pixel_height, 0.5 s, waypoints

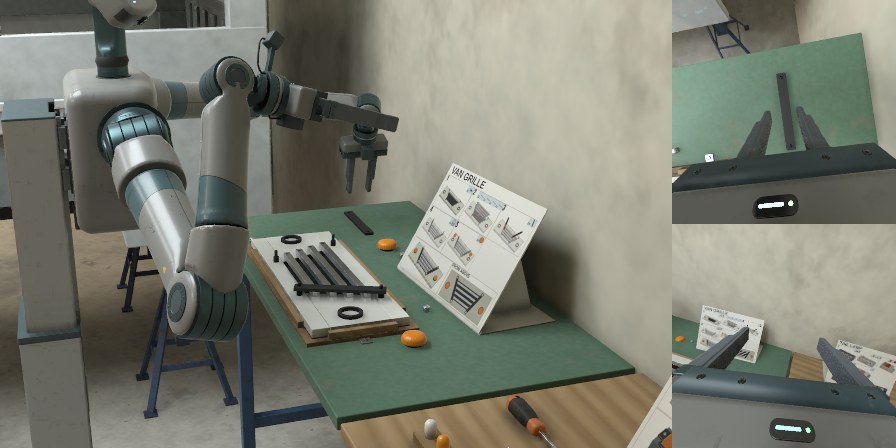R 53 303 1473, 86 29 43, 46 -5 -89, 128. L 62 714 2485, -9 94 32, 96 0 28, 47. Base. Camera 816, 0 32 95, 100 1 0

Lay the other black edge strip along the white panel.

R368117514500500500500 L357218005 B500500500
